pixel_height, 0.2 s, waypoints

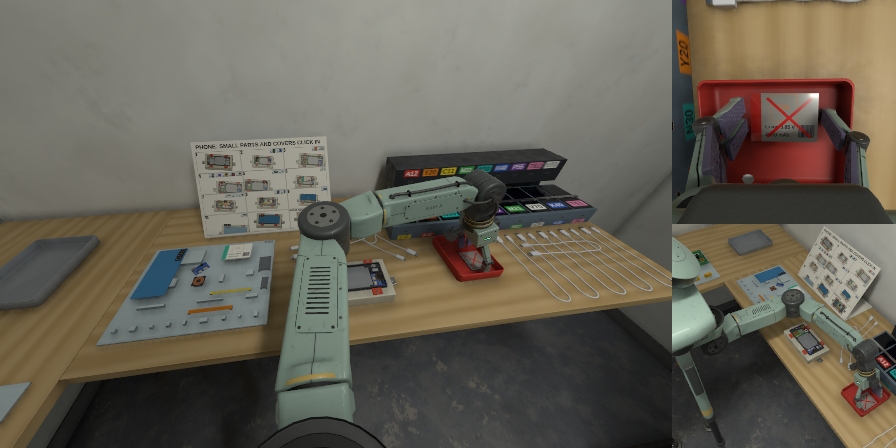R 402 494 483, 33 94 10, 14 5 -99, 87. Base. Camera 518, 0 62 79, 100 0 0

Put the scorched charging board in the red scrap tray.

R475251036500500500499
